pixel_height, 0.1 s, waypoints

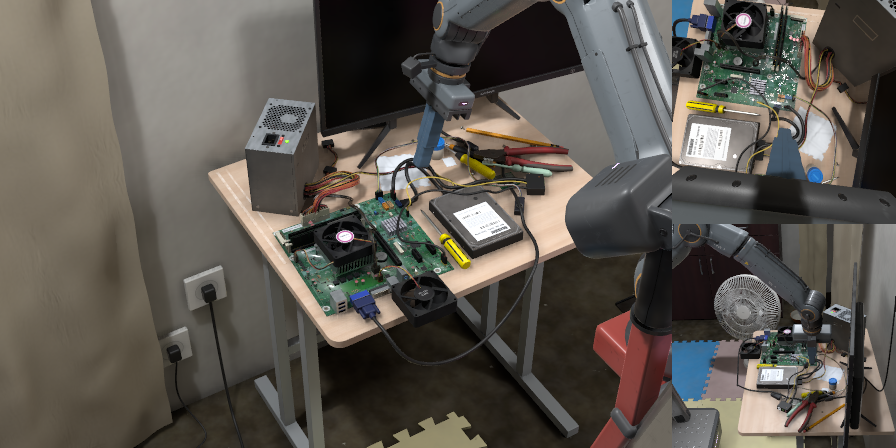R 106 1240 1551, -23 97 -12, -43 1 90, 0. Camera 1312, -3 67 74, 100 4 0

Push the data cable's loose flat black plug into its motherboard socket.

R421161066500500500501
